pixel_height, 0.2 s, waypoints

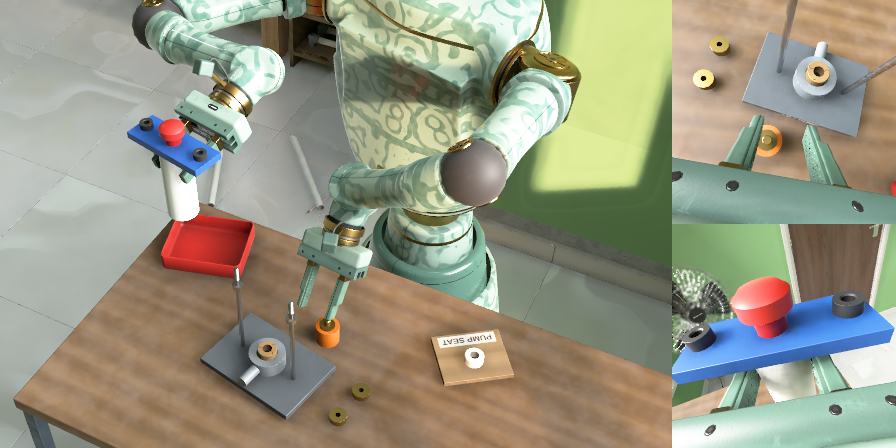R -238 1040 1174, -59 31 -75, -79 1 62, 48. L -20 1307 1126, -30 82 -48, -85 0 53, 44. Base. Camera 1394, 1 70 71, 100 -1 0

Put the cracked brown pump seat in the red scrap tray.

R173165355500500500492 L296312092500504500500 B500500500
